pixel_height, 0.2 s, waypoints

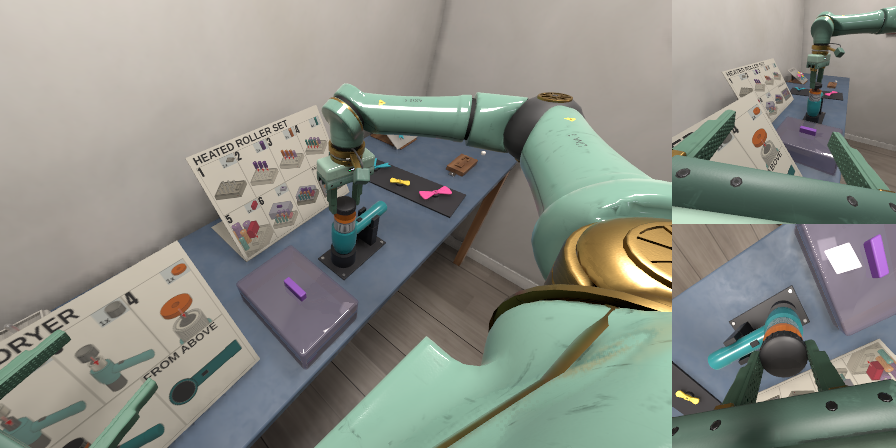R 19 421 485, -1 100 0, -86 -1 -50, 50. L -263 335 108, 33 13 93, 91 23 -36, 110. Base. Camera 625, 0 71 70, 100 0 0

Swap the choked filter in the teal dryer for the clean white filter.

R344207191500500500490 L098367291 B500500500
